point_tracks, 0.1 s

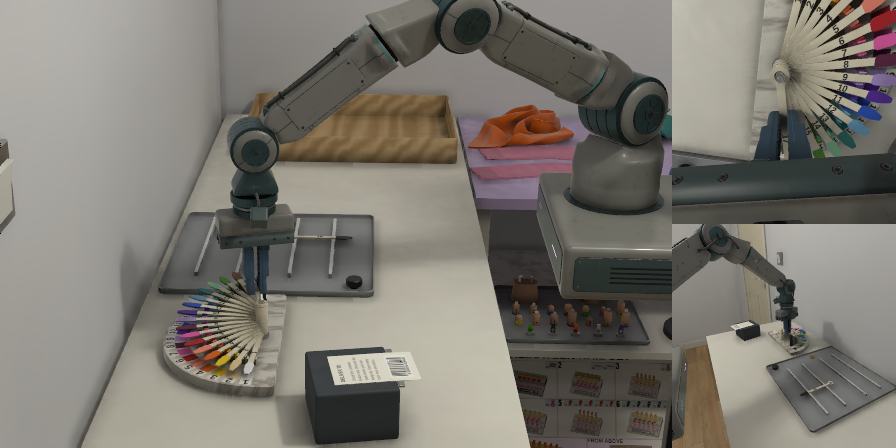R -121 93 1703, 0 93 38, -97 9 -22, 7. Base. Camera 806, 0 -93 -37
0: (253.4, 210.5, 1.658)
1: (264.0, 283.1, 1.706)
2: (246.4, 284.8, 1.700)
base: (0.000, 0.000, 0.000)

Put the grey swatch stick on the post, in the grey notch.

0: (253.3, 210.6, 1.658)
1: (268.8, 282.8, 1.708)
2: (241.5, 285.5, 1.698)
